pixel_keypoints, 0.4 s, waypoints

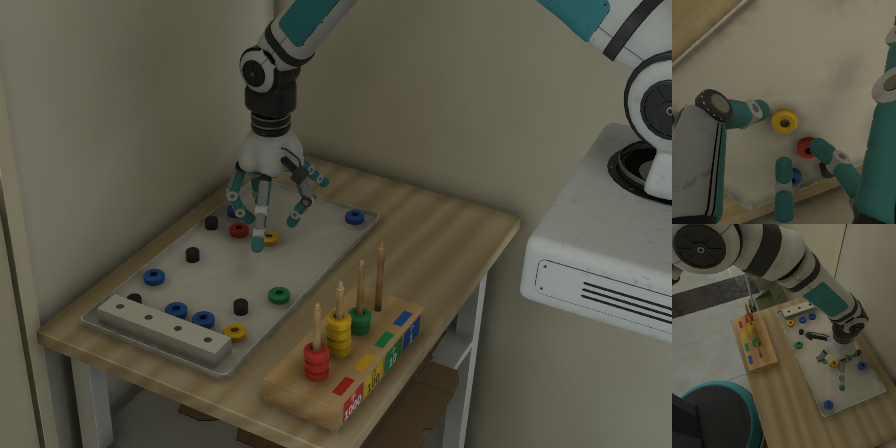R -101 -17 1613, -2 85 53, -90 -24 35, 53, tips 0 -35 146, 113 -37 129, 20 28 146, -20 28 147, -111 -36 131. Base. Camera 915, 3 -85 -53

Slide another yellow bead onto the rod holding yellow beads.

R433388508455496508411479509t500500500i499500501m501501500r500499500l498499498 B500500500
